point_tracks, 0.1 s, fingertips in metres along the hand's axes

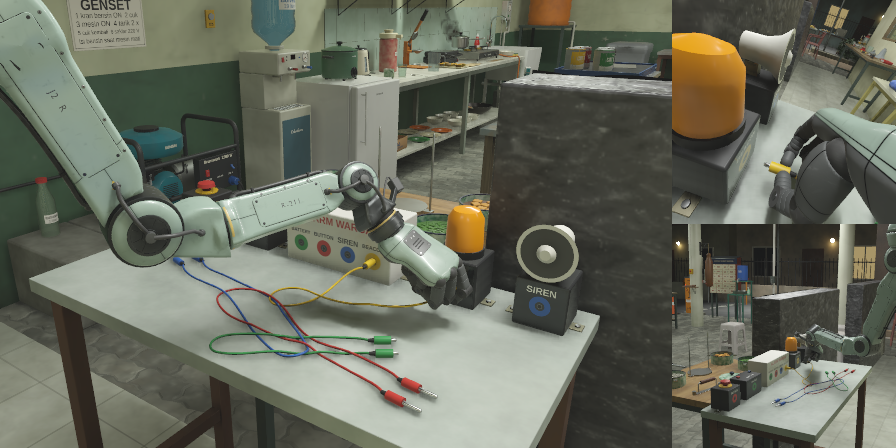R 183 136 1040, 21 79 57, 77 22 -59, 0, tips 24 42 128, 26 68 131, 8 55 74, -14 52 66. Base. Camera 524, 0 -94 -35
0: (430.5, 247.8, 0.972)
1: (433.6, 298.4, 1.046)
2: (443.5, 301.8, 1.034)
3 thumb: (0.024, 0.042, 0.128)
4 index: (0.026, 0.068, 0.131)
5 middle: (0.008, 0.055, 0.074)
6 ring: (-0.014, 0.052, 0.066)
base: (0.000, 0.000, 0.000)

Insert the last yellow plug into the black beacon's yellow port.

0: (431.3, 247.5, 0.974)
1: (434.4, 297.2, 1.049)
2: (444.4, 300.5, 1.038)
3 thumb: (0.026, 0.055, 0.122)
4 index: (0.027, 0.057, 0.124)
